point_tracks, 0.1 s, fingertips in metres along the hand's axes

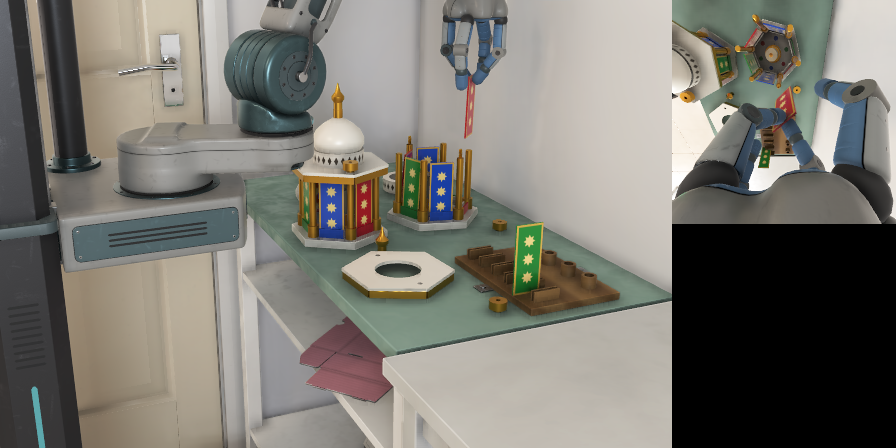R 238 -261 1560, 1 95 31, 91 12 -39, 0, tips 0 -10 157, 64 0 158, 0 8 157, -64 0 157. Base. Camera 1304, -1 -95 -33
0: (474.4, 3.0, 1.522)
1: (466.0, 73.3, 1.564)
2: (477.1, 73.9, 1.556)
3 thumb: (0.000, -0.010, 0.157)
4 index: (0.064, 0.000, 0.158)
5 middle: (0.000, 0.008, 0.157)
6 ring: (-0.064, 0.000, 0.157)
base: (0.000, 0.000, 0.000)

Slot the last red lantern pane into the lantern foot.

0: (469.9, 10.6, 1.553)
1: (461.7, 79.3, 1.595)
2: (472.7, 79.9, 1.588)
3 thumb: (0.000, -0.005, 0.155)
5 middle: (0.000, 0.004, 0.155)
6 ring: (-0.063, 0.000, 0.157)
